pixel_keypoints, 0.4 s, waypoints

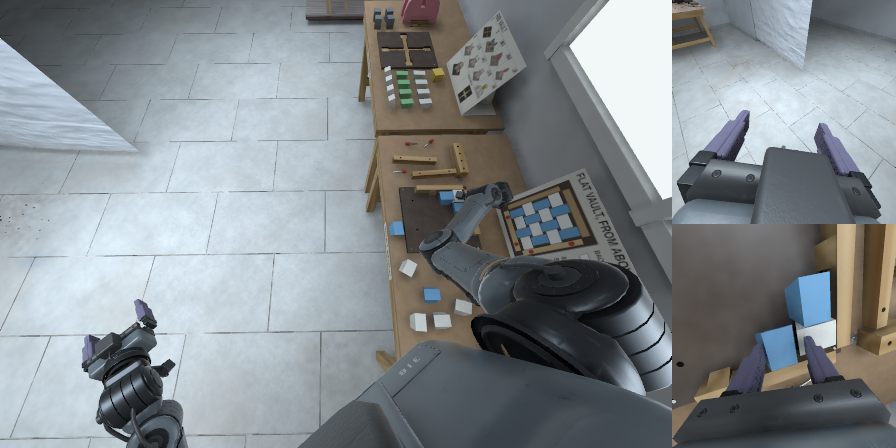R 543 -78 958, 0 11 99, -1 -99 11, 55. L -508 230 522, -72 -35 60, 66 -62 43, 94. Base. Head -36 69. Camera 926, 0 -36 -93

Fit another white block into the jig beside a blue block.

R645458484628483485626453486 B500500500
